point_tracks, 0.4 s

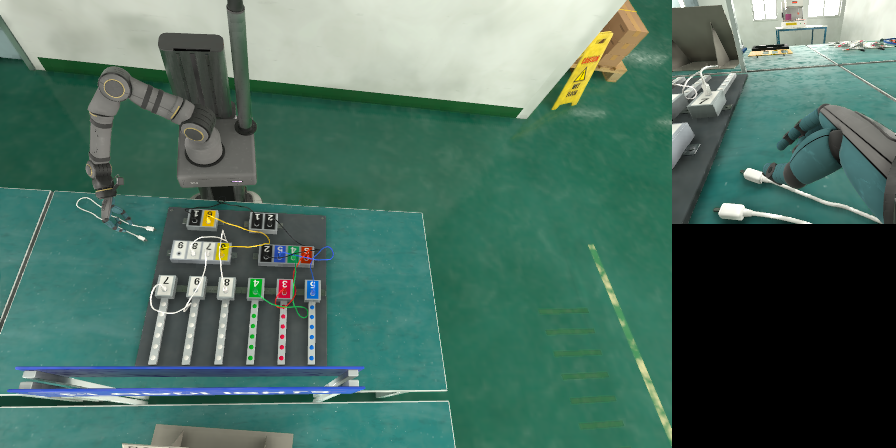R -753 8 1362, 56 62 55, -41 78 -47, 11, tips 13 23 104, 13 57 105, 5 37 62. Base. Camera 1366, 15 -46 -88
0: (95.1, 203.4, 1.297)
1: (128.3, 221.7, 1.370)
2: (122.4, 228.6, 1.355)
3: (0.013, 0.023, 0.104)
4: (0.013, 0.057, 0.105)
5: (0.005, 0.037, 0.062)
base: (0.000, 0.000, 0.000)

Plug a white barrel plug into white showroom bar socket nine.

0: (95.1, 202.9, 1.297)
1: (128.2, 221.4, 1.370)
2: (122.4, 228.2, 1.355)
4: (0.012, 0.057, 0.105)
base: (0.030, -0.010, 0.000)
